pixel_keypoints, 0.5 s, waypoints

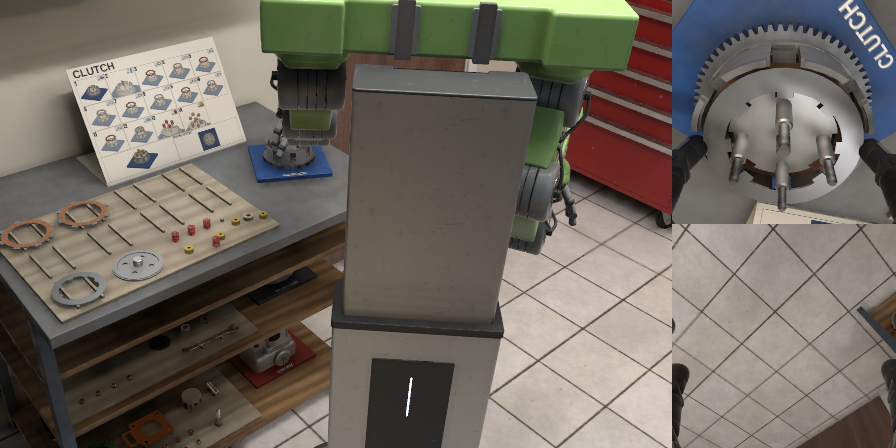R 455 -22 1671, -3 83 55, -100 -6 3, 126, tips 18 -74 147, 18 74 147, -18 74 147, -18 -74 147. L -109 -217 1960, -16 78 60, -53 45 -72, 126, tips 18 98 131, 18 -104 128, -18 -59 147, -18 59 147. Base. Camera 976, 3 -83 -55

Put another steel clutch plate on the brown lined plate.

R709414500 L464320501442394501473364501t500500500i500499498m500513502r500487502 B500500500
